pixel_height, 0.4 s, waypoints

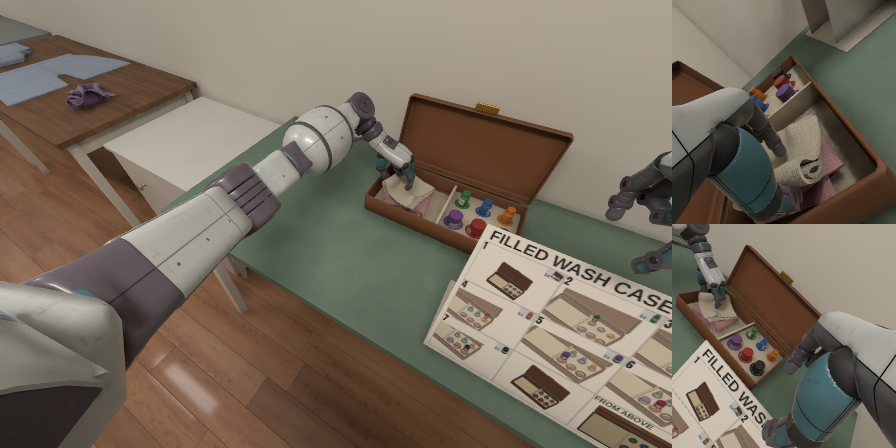R 398 296 238, 1 100 5, 19 -5 98, 43, tips 22 14 153, 22 101 154, 9 54 93. L 195 588 676, 25 97 1, -82 21 53, 26, tips 21 -26 153, 22 -90 155, 9 -54 92. Base. Head 22 49. Camera 652, 0 76 65, 100 0 0

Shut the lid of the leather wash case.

R631233355500500500499t500500500i500500500m500500500 L402163137499497499499t500500500i500499500m500501499 B500500500
